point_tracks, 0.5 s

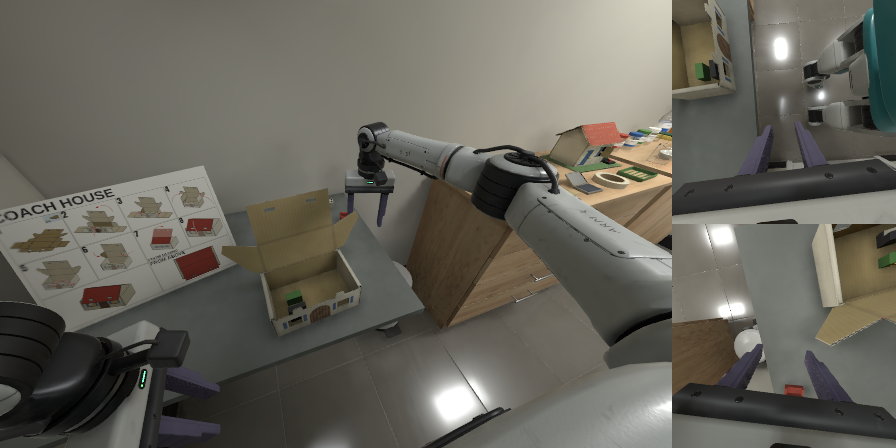R 90 -7 696, 0 77 64, -100 0 0, 78. L -187 273 327, 20 70 69, 39 58 -71, 40. Base. Camera 540, 0 -77 -64
0: (367.3, 187.3, 0.619)
1: (379.6, 220.8, 0.696)
2: (348.1, 220.9, 0.697)
10: (141.8, 395.9, 0.244)
11: (206.4, 435.8, 0.306)
12: (206.9, 387.1, 0.348)
base: (0.000, 0.000, 0.000)

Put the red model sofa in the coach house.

0: (368.2, 187.3, 0.620)
1: (380.3, 220.8, 0.697)
2: (348.9, 220.9, 0.697)
10: (142.8, 395.3, 0.245)
11: (207.0, 435.5, 0.306)
12: (207.4, 386.9, 0.348)
base: (0.073, 0.000, -0.002)
